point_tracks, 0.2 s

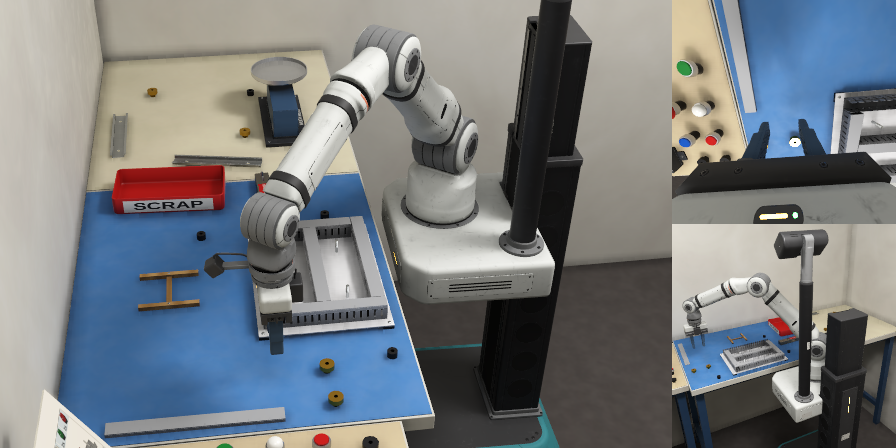R -96 178 1501, 0 82 58, -15 -57 81, 41. Base. Camera 1959, 0 -82 -57
0: (271.5, 275.7, 1.431)
1: (276.0, 348.1, 1.476)
2: (272.4, 322.5, 1.525)
base: (0.000, 0.000, 0.000)

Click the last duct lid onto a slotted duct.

0: (247.0, 307.9, 1.402)
1: (251.8, 381.3, 1.445)
2: (249.3, 354.3, 1.495)
